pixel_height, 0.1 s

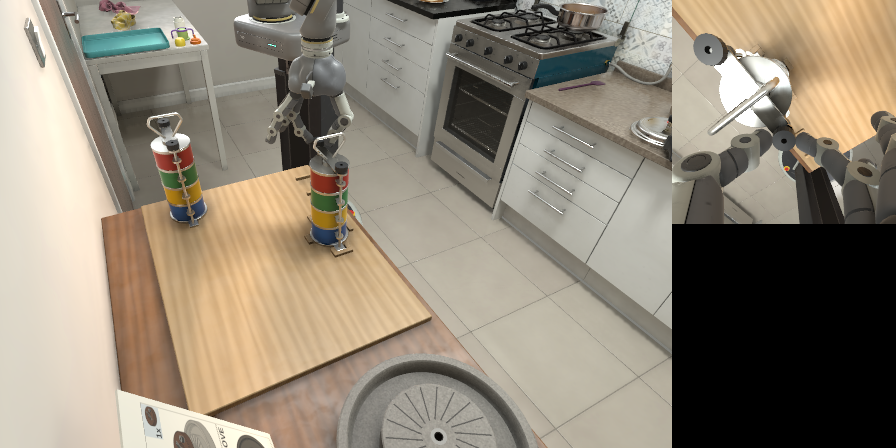R -32 446 830, 0 100 0, -97 0 23, 25, tips 0 -25 175, 30 100 174, 0 23 178, -30 98 176. Base. Camera 701, 1 64 77, 100 -1 0

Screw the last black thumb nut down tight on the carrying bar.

R317135256499447500499t500500500i500502499m500500499r500507496 B500500500
